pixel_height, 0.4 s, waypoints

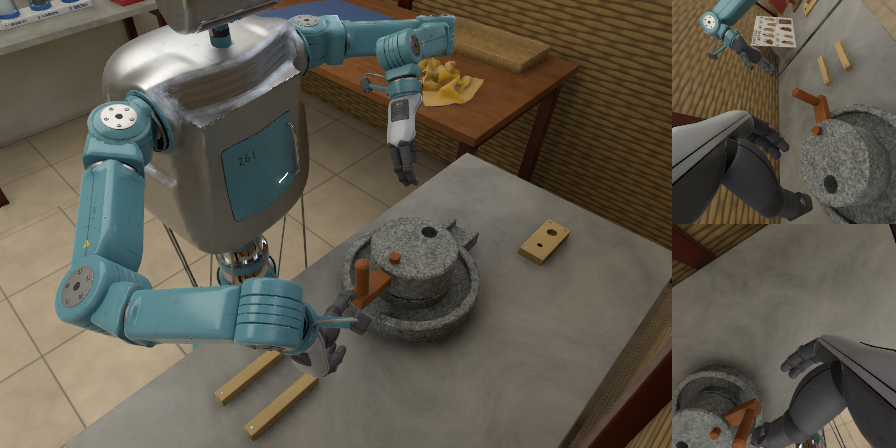R 0 595 410, 42 43 80, -19 90 -38, 77, tips 15 1 124, 21 92 125, 4 93 125. L 140 578 764, 34 94 -9, 24 1 97, 59, tips 15 -10 124, 21 -84 125, 4 -84 125. Base. Camera 863, -1 69 72, 100 1 0

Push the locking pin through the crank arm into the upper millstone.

done
